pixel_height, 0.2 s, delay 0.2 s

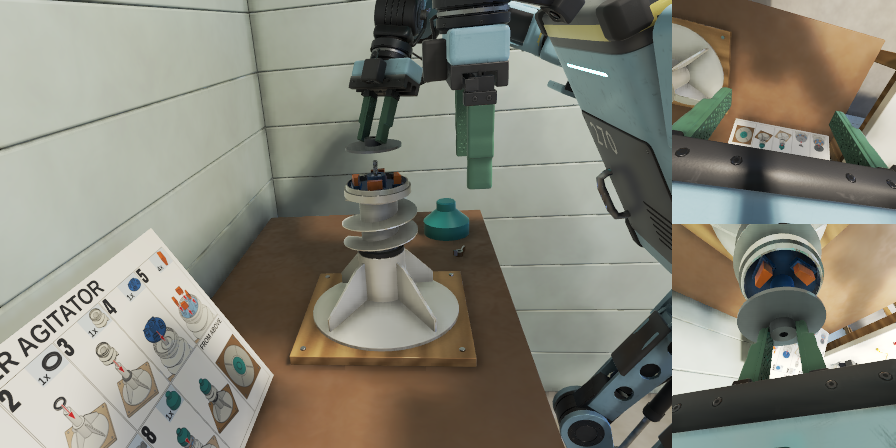R 46 164 830, -30 88 -36, 76 -1 -65, 27. L 122 127 484, 0 100 0, -14 0 -99, 110. Base. Camera 507, -3 36 93, 100 9 0

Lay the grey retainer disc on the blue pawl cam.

R374140334500496500473 L471157380 B500500500
